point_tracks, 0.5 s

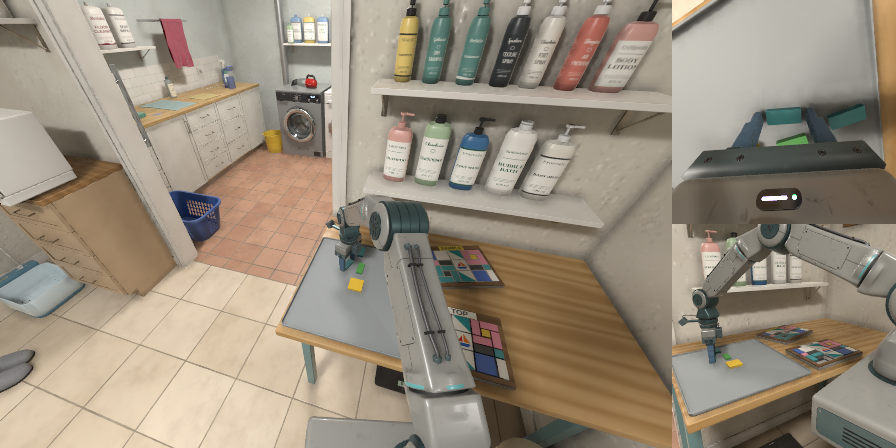R 45 149 982, 0 78 62, 58 -51 64, 62. Base. Camera 748, 0 -78 -62
0: (347.8, 238.3, 0.907)
1: (340.8, 267.9, 0.956)
2: (352.4, 255.1, 1.008)
base: (0.000, 0.000, 0.000)

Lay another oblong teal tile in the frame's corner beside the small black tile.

0: (347.9, 236.7, 0.903)
1: (342.2, 265.0, 0.957)
2: (351.3, 255.0, 0.998)
